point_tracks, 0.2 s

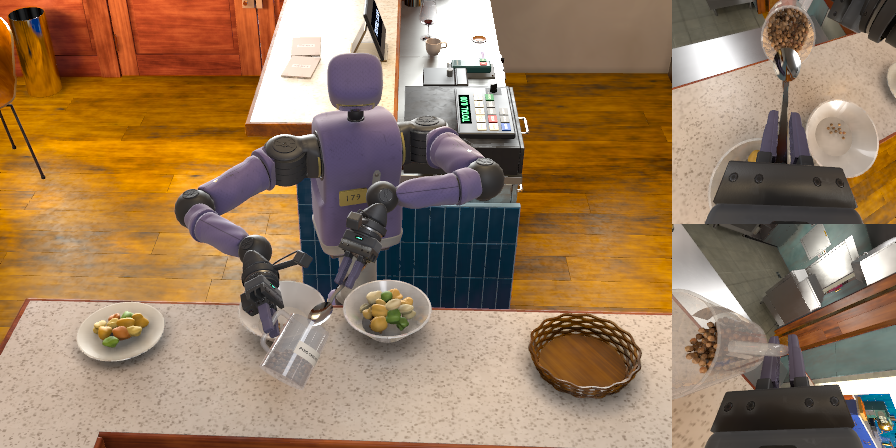R -115 183 1558, 21 73 -64, -47 -50 -73, 9. L 18 108 1697, -41 90 -18, -84 -29 45, 13. Camera 1271, -3 -81 -58
0: (259.0, 274.3, 1.636)
1: (274.1, 330.4, 1.569)
2: (265.4, 323.4, 1.547)
10: (369.4, 223.1, 1.719)
11: (337.1, 276.4, 1.705)
12: (351.4, 281.8, 1.690)

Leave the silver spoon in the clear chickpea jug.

0: (259.2, 274.2, 1.635)
1: (273.0, 329.0, 1.565)
2: (267.0, 324.3, 1.551)
10: (360.8, 237.9, 1.708)
11: (330.8, 292.6, 1.689)
12: (339.7, 296.0, 1.680)
